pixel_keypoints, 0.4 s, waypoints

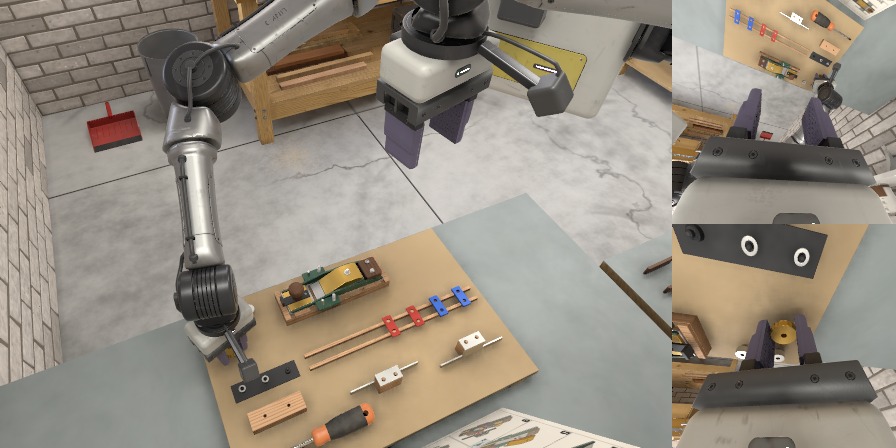R -182 209 812, 0 64 77, -71 54 -46, 28. L 89 -88 476, 0 65 76, -79 47 -40, 52. Base. Camera 808, 0 -65 -76

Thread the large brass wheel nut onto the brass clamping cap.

R400580469413623476410657469 L608194500 B500500500
